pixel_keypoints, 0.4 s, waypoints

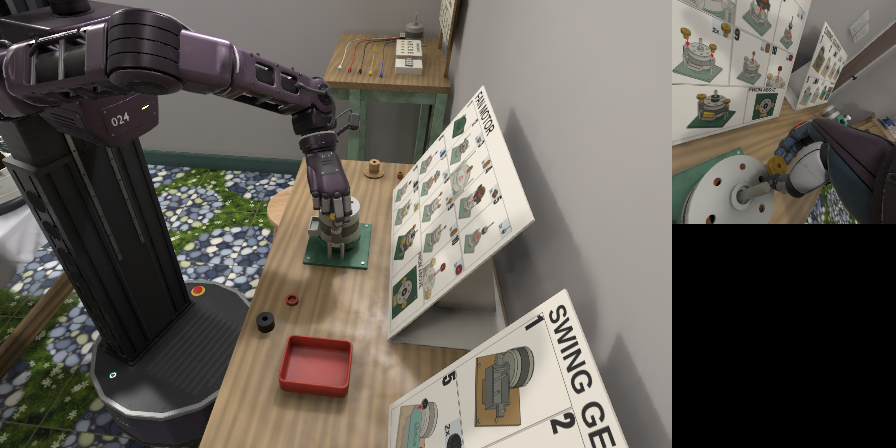R 0 -14 758, 0 78 63, 32 59 -74, 18, tips 10 23 105, 20 54 104, 5 53 104, -8 35 49, -18 34 44. Base. Camera 578, 0 -78 -63

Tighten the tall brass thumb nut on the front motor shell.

R500399498495477500505498497t500498500i500501500m500502500r500500500l500500500 B500500500
